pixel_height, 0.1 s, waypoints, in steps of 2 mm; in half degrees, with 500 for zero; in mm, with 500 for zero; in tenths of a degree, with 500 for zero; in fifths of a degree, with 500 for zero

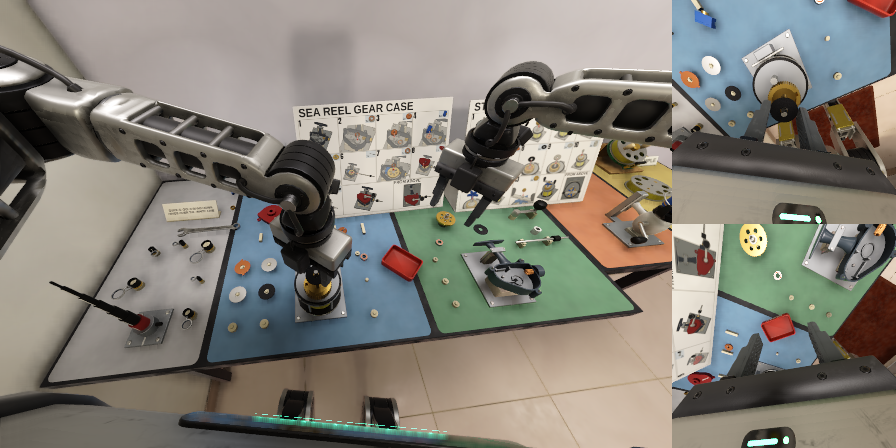R 231 321 307, 0 100 0, 68 0 -73, 64. L -36 359 189, 0 100 0, 83 0 -56, 37. Base. Head 4 50. Camera 1303, 0 77 64, 100 0 0

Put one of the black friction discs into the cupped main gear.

R451208491500501500500 L315273468500499500490 B501500500 E498499
